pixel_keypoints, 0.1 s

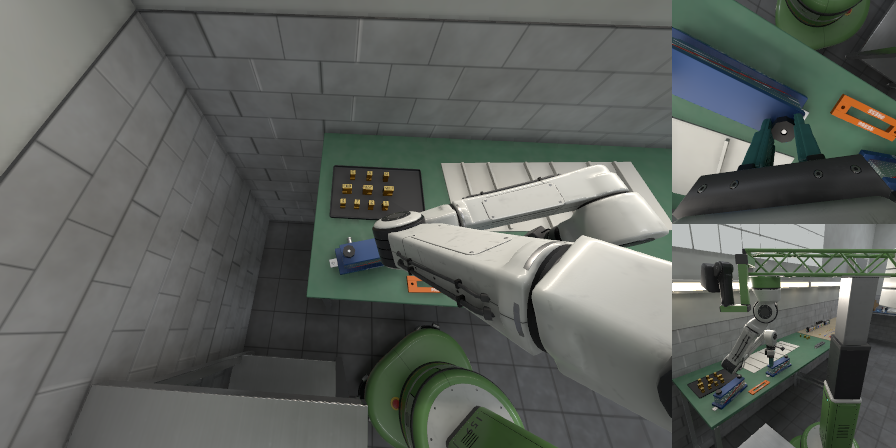R 450 91 565, 0 41 91, -83 51 -23, 29. Base. Head -37 66. Camera 1491, 0 -41 -91

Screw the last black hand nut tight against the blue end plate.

R721530499684548495671558503 B500500500
